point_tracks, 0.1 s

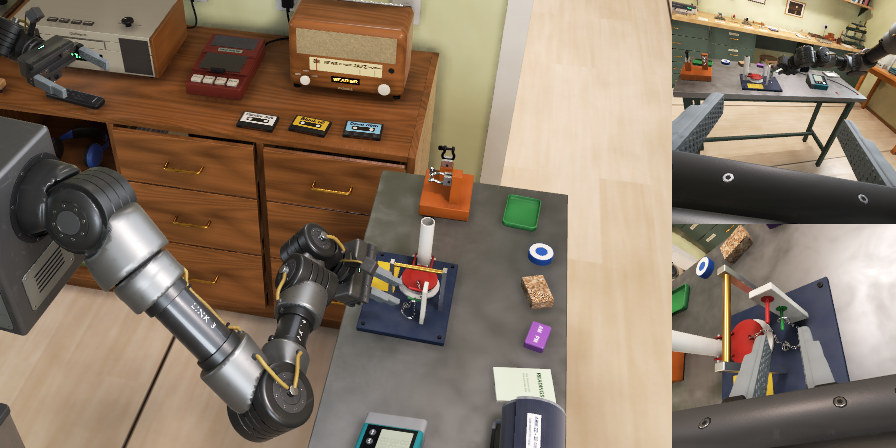R 107 125 1547, 75 38 54, -15 89 -42, 28. L -512 -296 1670, 85 44 -30, -52 58 -62, 110. Camera 1235, 0 -73 -68
0: (344.2, 267.1, 1.482)
1: (393.6, 278.1, 1.557)
2: (390.4, 301.8, 1.537)
10: (37.7, 53.6, 1.706)
11: (57.8, 91.6, 1.629)
12: (104.0, 61.5, 1.710)

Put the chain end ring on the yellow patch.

0: (355.4, 272.7, 1.497)
1: (403.7, 283.3, 1.572)
2: (400.7, 306.9, 1.552)
10: (37.5, 53.6, 1.706)
11: (57.7, 91.6, 1.629)
12: (103.8, 61.4, 1.710)
